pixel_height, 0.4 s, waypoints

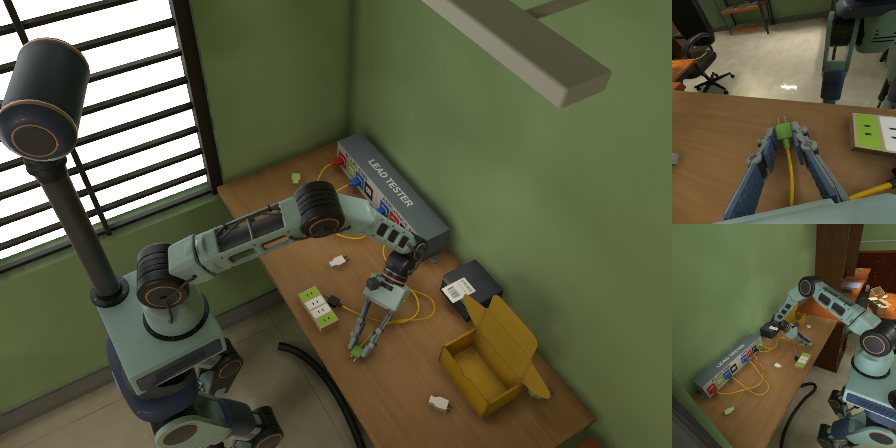R 81 1349 740, -42 67 -61, -83 0 56, 25. Base. Camera 1378, 1 76 64, 100 -1 0

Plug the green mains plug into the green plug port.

R372292145498538487476
